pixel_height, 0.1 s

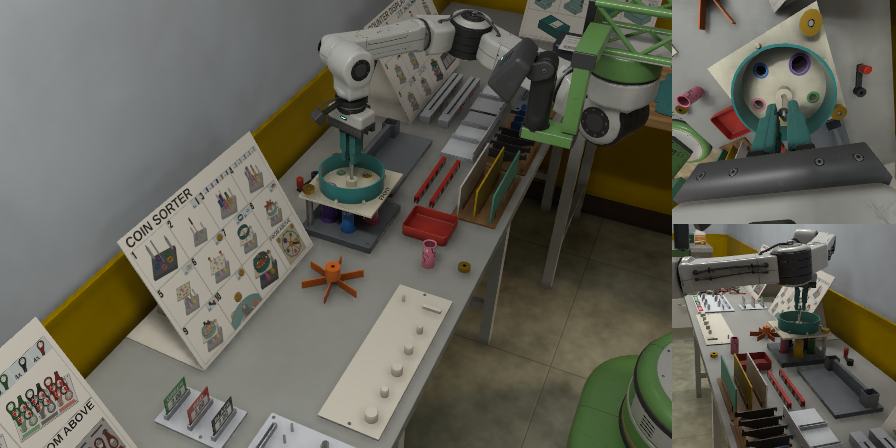R 25 909 1395, 0 100 0, -74 0 67, 14. Base. Camera 1098, -1 62 78, 100 1 0

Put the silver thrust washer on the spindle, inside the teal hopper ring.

R350157183500500500494 B500500500
